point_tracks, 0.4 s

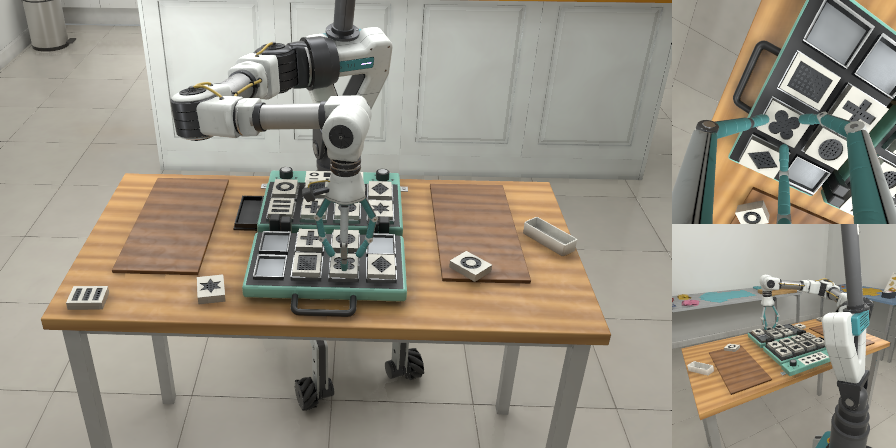R 19 68 1581, 0 85 53, 5 -53 85, 52, tips 0 -33 199, 28 16 199, -28 16 199. Base. Camera 976, 0 -85 -53
0: (344.4, 206.0, 1.518)
1: (343.3, 265.5, 1.551)
2: (344.8, 246.0, 1.612)
3: (0.000, -0.033, 0.199)
4: (0.028, 0.016, 0.199)
5: (-0.028, 0.016, 0.199)
base: (0.000, 0.000, 0.000)

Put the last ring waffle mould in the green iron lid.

0: (368.9, 193.6, 1.511)
1: (369.8, 254.4, 1.541)
2: (365.6, 233.9, 1.607)
3: (0.000, -0.036, 0.199)
4: (0.031, 0.018, 0.199)
5: (-0.031, 0.018, 0.199)
